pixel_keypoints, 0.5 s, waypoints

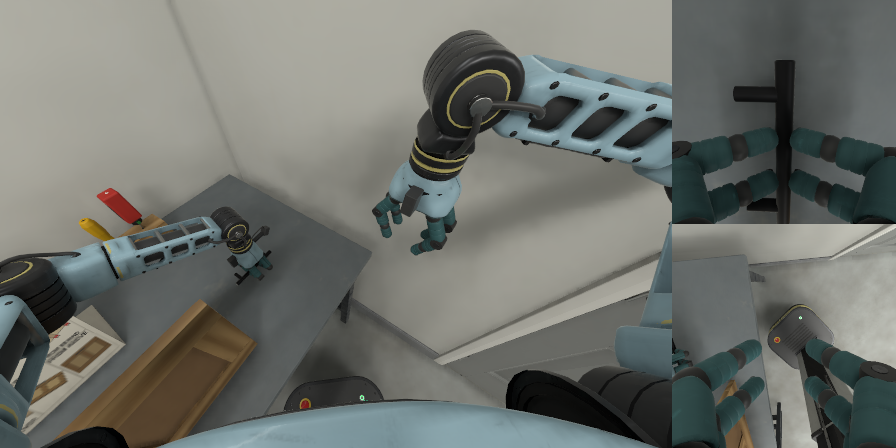R 118 13 372, 1 62 78, 78 49 -40, 35, tips 18 -26 131, 19 26 131, -19 26 131, -19 -26 131. L -248 140 694, 0 63 78, 83 44 -35, 7, tips 18 11 108, 19 -12 108, -19 -12 108, -19 11 108. Base. Camera 664, 0 -63 -78

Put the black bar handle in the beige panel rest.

R592425500t500499500i500500500m500501500r500499500 L398513411416552425411548421t500497498i500505497m500505497r500495497 B500500500
